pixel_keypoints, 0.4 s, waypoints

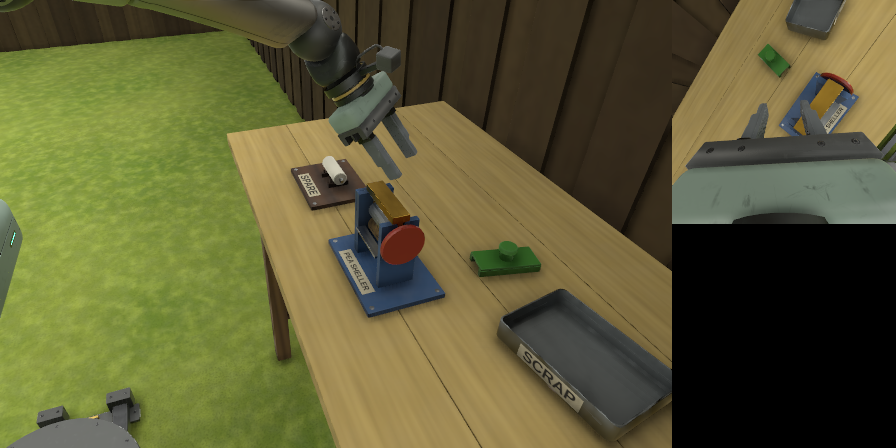R 98 -97 732, 57 73 37, -50 67 -55, 46. Base. Camera 544, -1 -80 -60

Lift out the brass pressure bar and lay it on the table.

R496329439555400456524445492
